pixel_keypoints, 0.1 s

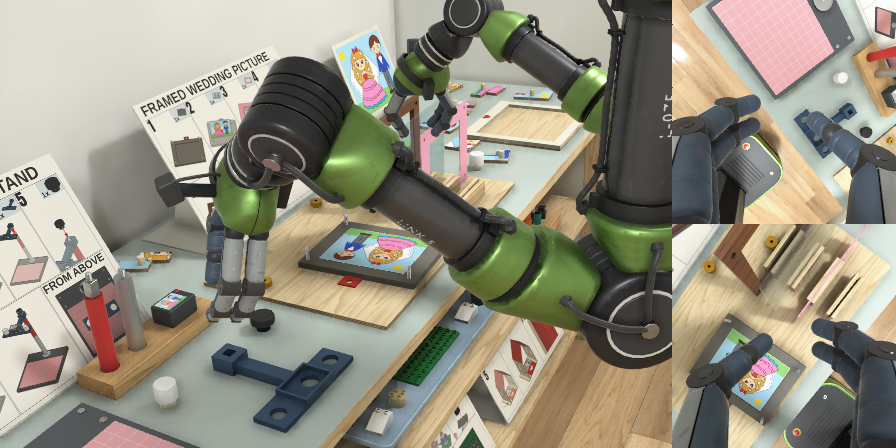R 134 -164 1416, -2 63 77, 98 -16 15, 35, tips 0 -19 148, 12 33 147, -12 33 146. L -114 65 831, -26 84 48, -32 -54 78, 42, tips 0 30 146, 12 -29 147, -12 -29 147. Base. Camera 684, -8 -90 -44

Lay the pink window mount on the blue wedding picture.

R611252529585325533613330528t500501500i500499500m500500500 L410441500378567502392627498t500501500i500499500m500499500 B500500500
